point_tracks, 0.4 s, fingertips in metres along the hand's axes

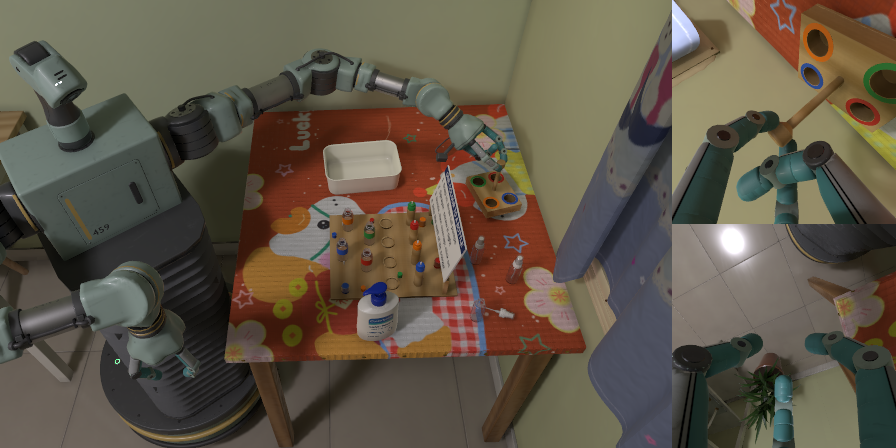R -293 251 968, 3 63 77, 81 -47 36, 45, tips 0 -31 146, 27 15 146, -27 15 146. L 406 -154 1357, 74 67 11, -42 33 84, 25, tips 0 -28 102, 17 -4 149, -16 -4 149. Base. Camera 1102, -3 -64 -77
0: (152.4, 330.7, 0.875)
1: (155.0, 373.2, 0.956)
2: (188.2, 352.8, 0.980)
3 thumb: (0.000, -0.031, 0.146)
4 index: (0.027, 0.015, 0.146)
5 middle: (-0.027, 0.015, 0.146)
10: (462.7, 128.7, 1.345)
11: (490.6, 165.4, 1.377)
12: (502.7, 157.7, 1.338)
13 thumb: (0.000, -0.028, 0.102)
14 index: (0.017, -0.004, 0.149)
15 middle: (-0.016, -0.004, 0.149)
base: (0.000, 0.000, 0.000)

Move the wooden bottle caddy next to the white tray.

0: (152.4, 330.5, 0.875)
1: (154.9, 373.1, 0.957)
2: (188.3, 352.5, 0.980)
10: (462.8, 128.6, 1.345)
11: (492.6, 164.0, 1.370)
12: (500.8, 158.9, 1.345)
14 index: (0.005, -0.003, 0.145)
15 middle: (-0.003, -0.002, 0.145)
base: (0.002, -0.003, 0.018)
